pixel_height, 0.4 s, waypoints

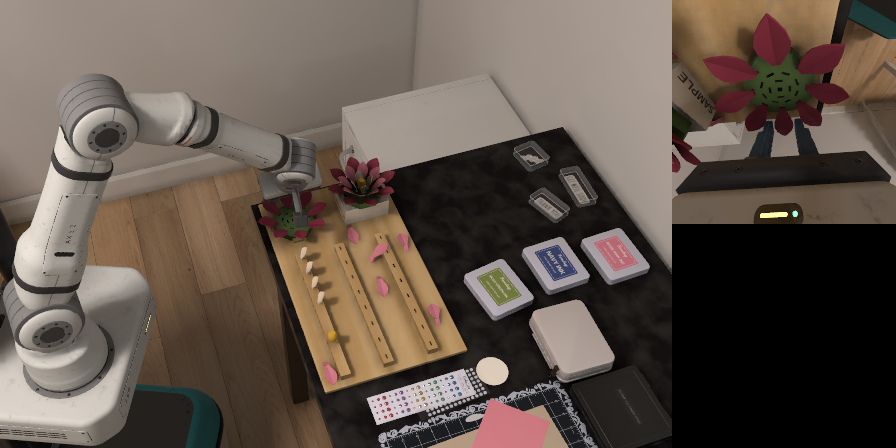R -120 1212 1104, -15 88 45, -95 0 -31, 30. Base. Camera 1258, -1 76 65, 100 2 0

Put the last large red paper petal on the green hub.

R283195069501500500500 B500500500
